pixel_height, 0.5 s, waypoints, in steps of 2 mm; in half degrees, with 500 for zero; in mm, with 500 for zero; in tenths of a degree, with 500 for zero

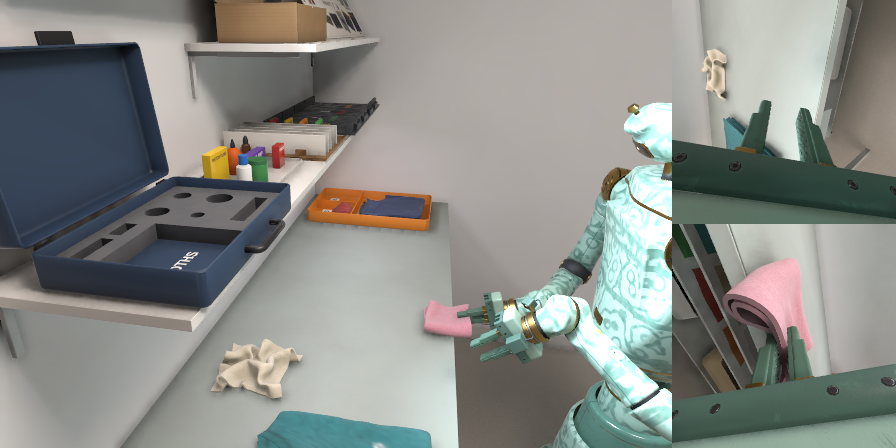R 370 778 1167, -94 30 19, -29 -96 8, 9. L 334 681 887, -70 65 29, 60 76 -25, 29. Base. Camera 1606, 0 38 92, 100 0 0

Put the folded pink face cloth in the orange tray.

R445259499493500468495 L480349463 B500500500
